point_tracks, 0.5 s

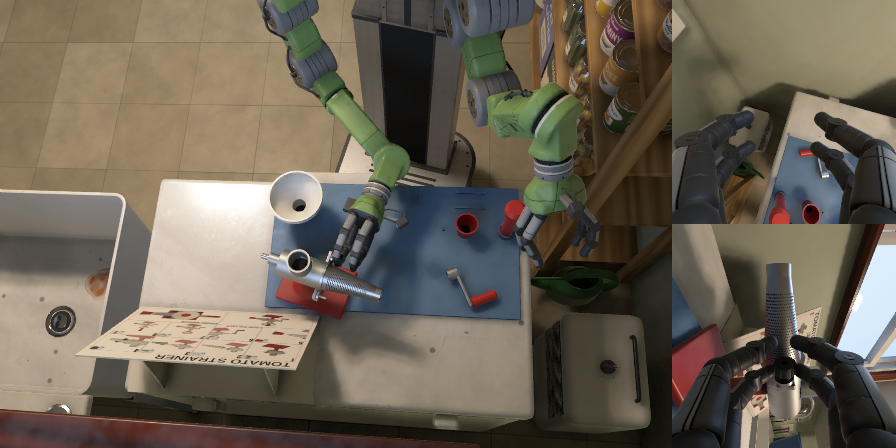R 22 76 1350, -40 85 -33, -8 -40 -91, 12, tips 18 -14 147, 18 14 147, -18 18 148, -18 -17 148. L 380 45 1102, 21 85 49, -97 23 2, 62, tips 19 39 146, 18 -39 146, -18 -39 146, -18 39 146. Base. Camera 1424, -10 -34 -94
0: (367.4, 210.7, 1.390)
1: (345.8, 261.6, 1.364)
2: (344.7, 256.3, 1.335)
3: (0.018, -0.014, 0.147)
4: (0.018, 0.014, 0.147)
5: (-0.018, 0.018, 0.148)
6: (-0.018, -0.017, 0.148)
10: (553.4, 188.2, 1.043)
11: (532.8, 254.6, 1.103)
12: (579.8, 243.8, 1.101)
13: (0.019, 0.039, 0.146)
14: (0.018, -0.039, 0.146)
15: (-0.018, -0.039, 0.146)
16: (-0.018, 0.039, 0.146)
base: (0.000, 0.000, 0.000)

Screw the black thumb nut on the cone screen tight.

0: (367.2, 213.6, 1.401)
1: (345.6, 262.6, 1.363)
2: (345.2, 255.8, 1.335)
4: (0.018, 0.014, 0.146)
5: (-0.018, 0.005, 0.142)
6: (-0.018, -0.007, 0.144)
10: (553.5, 188.3, 1.043)
11: (533.0, 254.6, 1.103)
12: (579.8, 243.9, 1.101)
